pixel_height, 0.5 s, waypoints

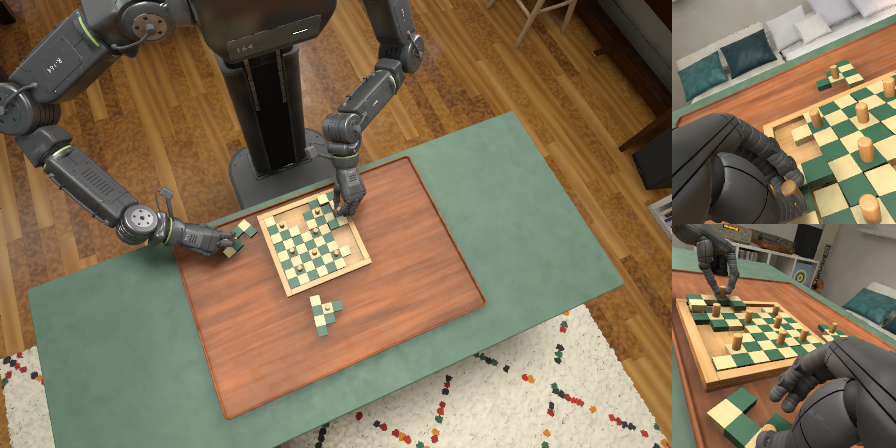R -240 951 309, 33 88 34, 88 -16 -45, 23, tips 12 22 105, 20 57 105, 5 57 105, -8 34 55, -17 33 50. L 33 954 379, -24 94 -26, -51 10 85, 6, tips 12 -30 105, 21 -48 105, 6 -50 105, -8 -34 53, -18 -33 49. Base. Camera 1008, 3 94 33, 100 -3 0

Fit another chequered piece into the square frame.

R224233057500500500501t500500500i500500500m500500500r500500499l500501499 L338209048500500500494t500496499i499503500m500502500r500500500l499500500 B500500500
